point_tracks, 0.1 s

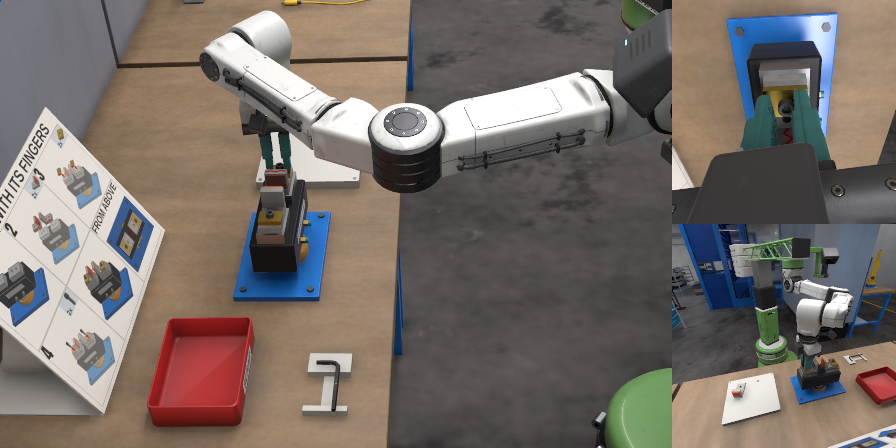R -95 -102 1685, 8 78 62, 100 -10 -1, 17. Base. Camera 1117, -8 -78 -62
0: (268.3, 98.4, 1.610)
1: (265.9, 161.9, 1.685)
2: (288.4, 159.7, 1.685)
base: (0.000, 0.000, 0.000)

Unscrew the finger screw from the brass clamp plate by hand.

0: (268.4, 98.9, 1.610)
1: (267.3, 158.6, 1.693)
2: (286.9, 163.4, 1.678)
